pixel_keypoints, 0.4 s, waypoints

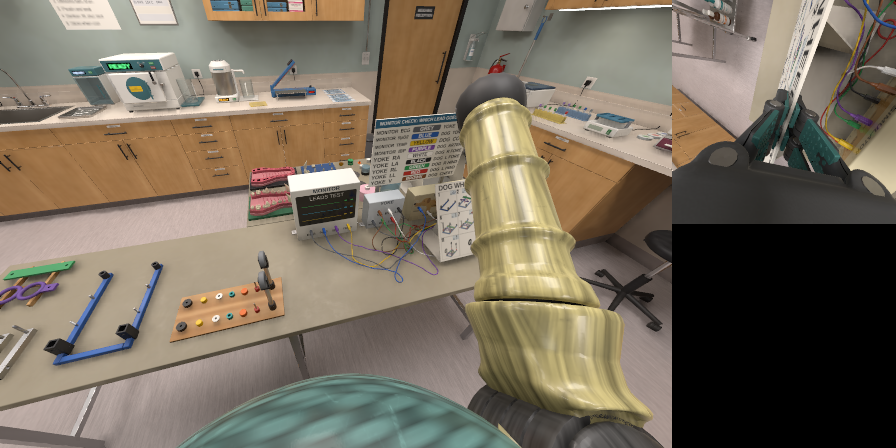R 558 -155 871, 13 98 18, -23 -15 96, 3. Base. Head -16 42. Camera 1515, 0 -74 -67

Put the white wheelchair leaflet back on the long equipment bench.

R637390514639437523636436510 B500500500 E501500
